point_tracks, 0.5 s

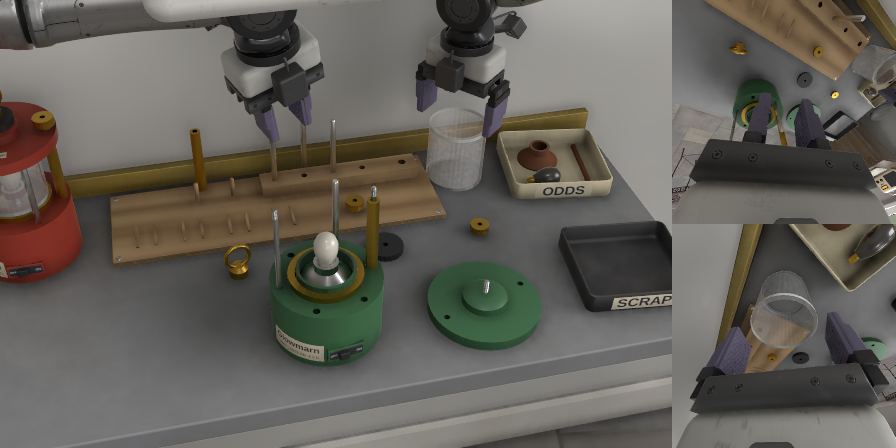R 170 -156 1229, 0 76 65, 80 39 -46, 94. L -60 -122 1014, 10 63 77, 84 -47 27, 32. Base. Camera 786, 0 -76 -65
0: (466.6, 31.8, 1.151)
1: (423.5, 96.6, 1.255)
2: (494.6, 124.1, 1.203)
10: (264.8, 32.0, 0.921)
11: (301.3, 105.9, 1.021)
12: (262.3, 125.9, 1.007)
base: (0.000, 0.000, 0.000)

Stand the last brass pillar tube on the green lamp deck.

0: (466.9, 31.7, 1.152)
1: (423.7, 96.4, 1.256)
2: (494.9, 123.9, 1.203)
10: (212.9, 32.2, 0.966)
11: (243.6, 85.6, 1.080)
12: (237.1, 119.6, 1.054)
